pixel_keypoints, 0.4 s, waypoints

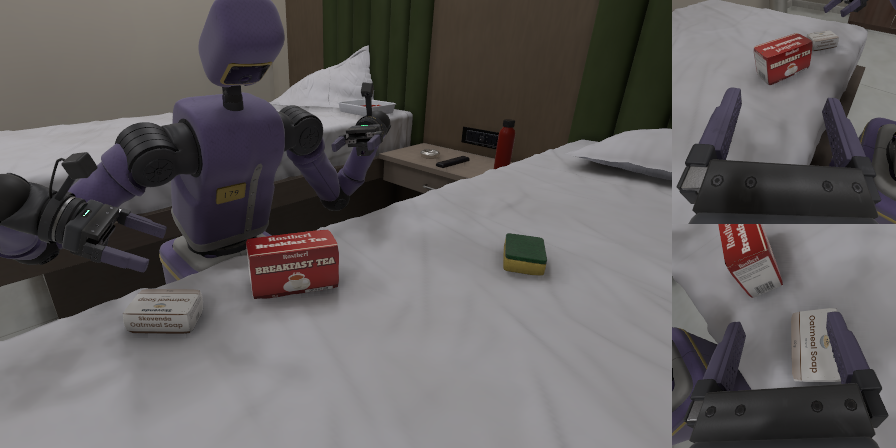R -259 30 571, 90 34 27, 5 54 -84, 68. L 36 -164 868, -36 45 -82, -92 -3 39, 68. Camera 372, -1 -91 -41

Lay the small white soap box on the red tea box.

R248470481330544498303592486 L533359500
